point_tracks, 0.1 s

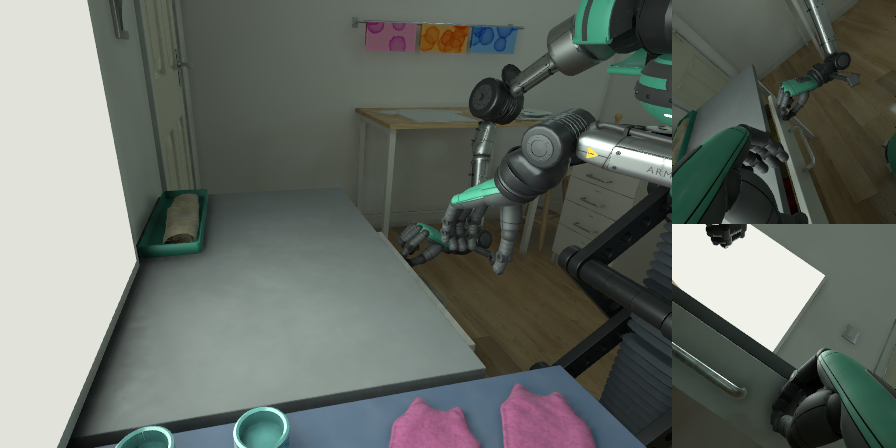R 139 82 890, -79 59 -14, -44 -72 -54, 0, tips 15 37 123, 19 48 122, 6 44 68, -10 41 60, -21 40 55. L 223 44 619, -2 92 40, 30 38 -87, 60, tips 15 -10 124, 21 -84 125, 4 -84 125, -12 -85 122, -28 -87 109. Base. Camera 1089, 2 -92 -39
0: (440.8, 227.9, 0.906)
1: (400.6, 263.9, 0.895)
2: (397.3, 257.8, 0.884)
3: (0.015, 0.037, 0.123)
4: (0.019, 0.048, 0.122)
5: (0.006, 0.044, 0.068)
6: (-0.010, 0.041, 0.060)
7: (-0.021, 0.040, 0.055)
10: (496.3, 175.4, 0.572)
11: (499.4, 264.4, 0.584)
12: (467.1, 240.9, 0.654)
13: (0.015, -0.010, 0.124)
14: (0.021, -0.084, 0.125)
15: (0.004, -0.084, 0.125)
16: (-0.012, -0.085, 0.122)
17: (-0.028, -0.087, 0.109)
base: (0.000, 0.000, 0.000)

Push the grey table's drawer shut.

0: (436.0, 229.5, 0.907)
1: (395.0, 264.6, 0.894)
2: (391.8, 258.1, 0.883)
3: (0.015, 0.040, 0.122)
4: (0.019, 0.057, 0.126)
6: (-0.010, 0.041, 0.061)
10: (495.3, 175.7, 0.572)
11: (498.6, 264.8, 0.584)
12: (466.3, 241.1, 0.654)
13: (0.015, -0.009, 0.124)
